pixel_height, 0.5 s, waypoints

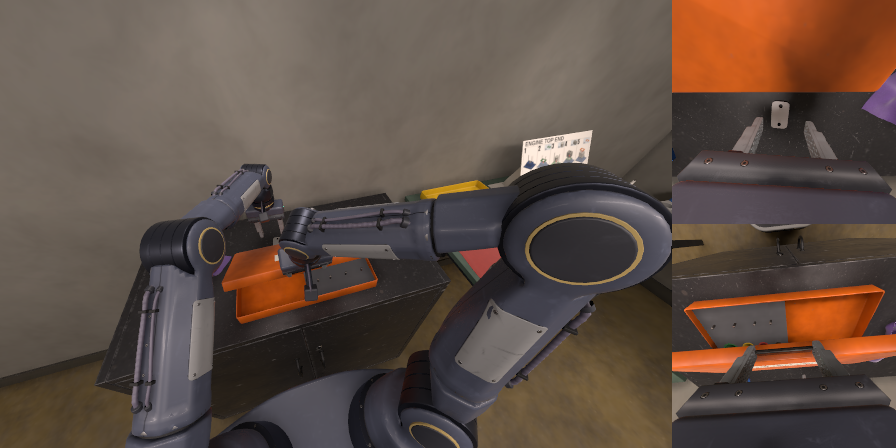R -76 488 331, -10 94 33, -96 0 -28, 80. L -223 568 534, 0 100 -1, -98 0 -20, 59. Base. Camera 651, 0 70 71, 100 0 0

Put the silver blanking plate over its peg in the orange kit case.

R306267163500500499496 L274229077501501500500 B500500500
